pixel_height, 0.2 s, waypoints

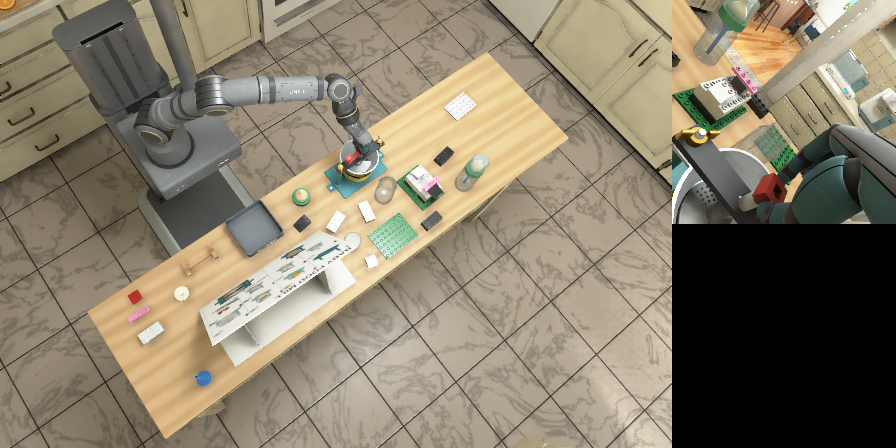R 162 1341 682, 1 100 -9, 67 -7 -73, 8, tips 13 25 104, 13 54 105, 6 38 52. Base. Camera 1500, 6 95 32, 100 -7 0

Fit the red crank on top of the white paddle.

R359150150499500500492t501518494i503483494m500500501 B500501500
